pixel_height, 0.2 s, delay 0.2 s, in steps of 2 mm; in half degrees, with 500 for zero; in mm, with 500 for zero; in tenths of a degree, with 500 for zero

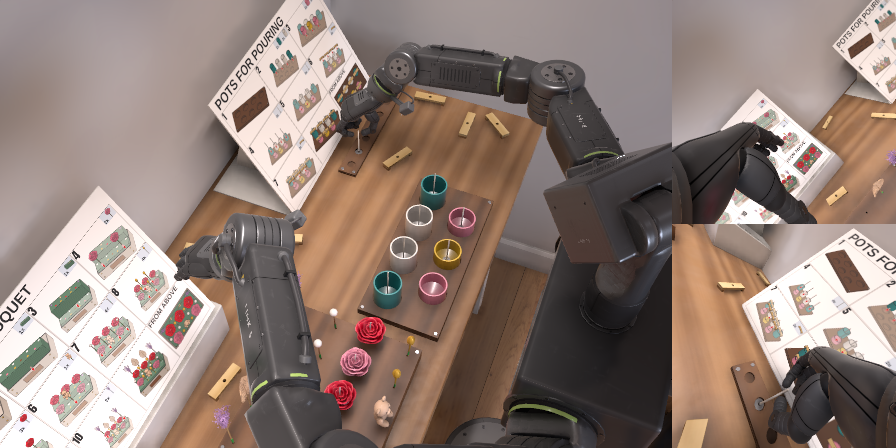R 1 1140 1065, 0 100 0, -99 0 -10, 6, tips 14 26 90, 15 53 92, 5 37 62, -8 34 56, -18 33 50. L -191 861 539, 0 100 0, 83 0 -56, 81, tips 13 10 103, 18 -89 104, 3 -90 105, -11 -90 102, -24 -88 86. Base. Camera 1993, -3 81 59, 100 4 0

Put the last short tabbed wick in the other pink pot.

R357135426500500500494t500505500i500493500m500500500r499500500l500500500 L223279566
